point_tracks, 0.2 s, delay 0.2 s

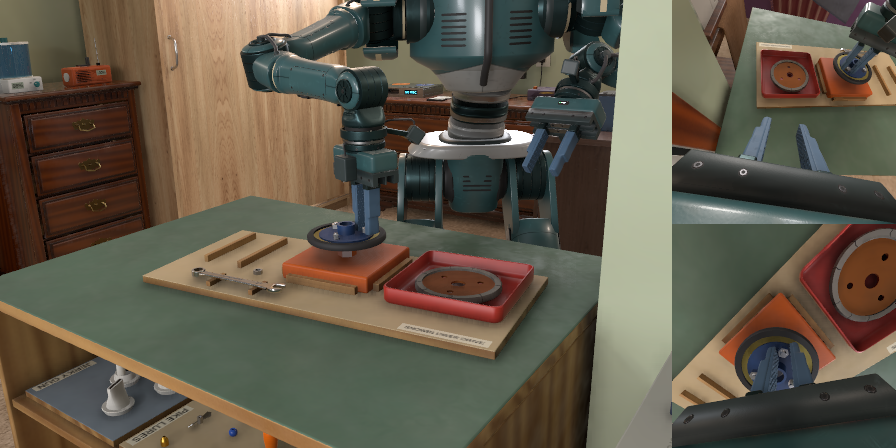R 48 1 1038, 5 95 30, 52 23 -83, 18. L 330 -94 1065, -47 84 -27, -70 -18 69, 36. Base. Camera 396, -4 -95 -30
0: (363.2, 147.3, 1.003)
1: (359.1, 220.5, 1.054)
2: (372.7, 226.2, 1.023)
10: (570.1, 104.9, 1.097)
11: (525.8, 162.3, 1.084)
12: (557.9, 166.4, 1.045)
base: (0.000, 0.000, 0.000)

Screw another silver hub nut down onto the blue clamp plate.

0: (363.2, 147.3, 1.003)
1: (361.0, 221.3, 1.050)
2: (370.7, 225.4, 1.027)
10: (570.0, 105.0, 1.097)
11: (525.7, 162.4, 1.084)
12: (557.8, 166.6, 1.045)
